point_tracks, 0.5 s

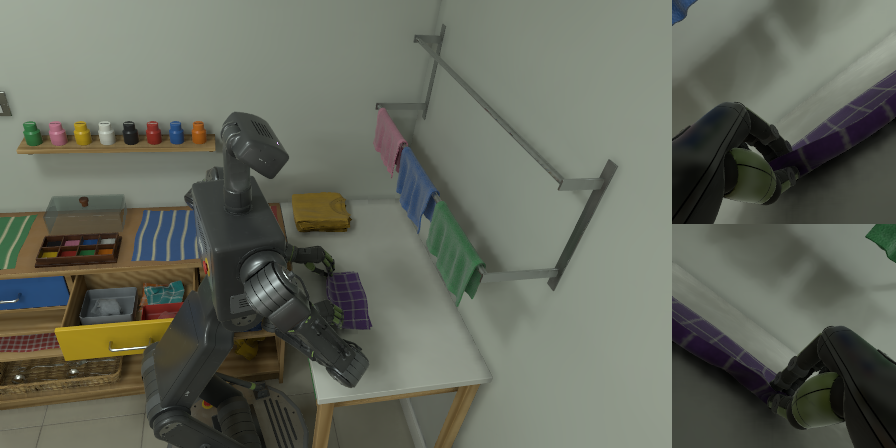R -2 304 1566, 54 51 67, 77 -61 -15, 1, tips 15 37 125, 21 51 126, 4 54 125, -12 50 121, -28 53 109. L -28 174 1738, 56 66 51, -83 44 33, 0, tips 16 -41 124, 21 -55 126, 4 -55 125, -12 -52 121, -28 -54 109. Base. Camera 1383, 10 -79 -60
0: (313.1, 303.4, 1.485)
1: (332.0, 320.5, 1.567)
2: (337.0, 316.7, 1.564)
3: (0.015, 0.037, 0.125)
4: (0.021, 0.051, 0.126)
5: (0.004, 0.054, 0.125)
6: (-0.012, 0.050, 0.121)
7: (-0.028, 0.053, 0.109)
10: (307.1, 251.0, 1.677)
11: (324.7, 273.6, 1.741)
12: (329.3, 271.3, 1.735)
13: (0.016, -0.041, 0.124)
14: (0.021, -0.055, 0.126)
15: (0.004, -0.055, 0.125)
16: (-0.012, -0.052, 0.121)
17: (-0.028, -0.054, 0.109)
base: (0.000, 0.000, 0.000)

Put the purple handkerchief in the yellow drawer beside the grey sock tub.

0: (313.2, 303.1, 1.484)
1: (331.6, 320.6, 1.567)
2: (337.7, 316.0, 1.563)
3: (0.015, 0.037, 0.124)
4: (0.021, 0.057, 0.125)
5: (0.004, 0.056, 0.125)
6: (-0.012, 0.057, 0.121)
7: (-0.027, 0.058, 0.109)
10: (307.1, 251.0, 1.677)
11: (324.1, 273.8, 1.742)
12: (329.9, 270.9, 1.734)
13: (0.015, -0.037, 0.124)
14: (0.021, -0.056, 0.126)
15: (0.004, -0.057, 0.125)
16: (-0.013, -0.057, 0.122)
17: (-0.028, -0.059, 0.109)
